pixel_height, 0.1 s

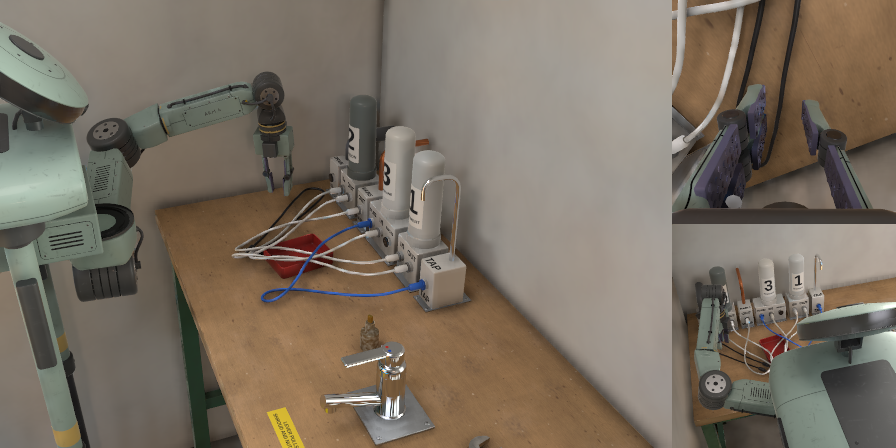R -133 862 1640, 6 100 5, -98 5 18, 30. Base. Camera 949, 0 51 86, 100 -1 0

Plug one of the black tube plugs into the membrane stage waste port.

R280185083488509508500 B500500500
